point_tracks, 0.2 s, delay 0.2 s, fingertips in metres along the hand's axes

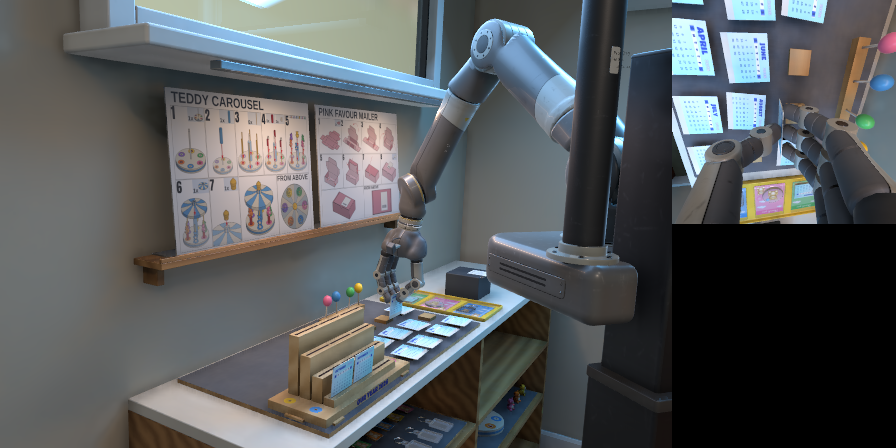R 157 179 1472, -16 96 23, -82 -26 51, 0, tips 0 -14 175, 30 6 178, 0 6 178, -30 6 178. Base. Camera 478, 3 -99 -14
0: (404.0, 248.0, 1.445)
1: (398.7, 293.2, 1.467)
2: (392.0, 290.8, 1.477)
3 thumb: (0.000, -0.014, 0.175)
4 index: (0.030, 0.006, 0.178)
5 middle: (0.000, 0.006, 0.178)
6 ring: (-0.030, 0.006, 0.178)
base: (0.000, 0.000, 0.000)

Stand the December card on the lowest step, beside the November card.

0: (404.4, 246.8, 1.387)
1: (399.4, 293.9, 1.410)
2: (392.4, 291.3, 1.420)
3 thumb: (0.000, -0.009, 0.173)
4 index: (0.030, 0.003, 0.177)
5 middle: (0.000, 0.003, 0.177)
6 ring: (-0.030, 0.002, 0.176)
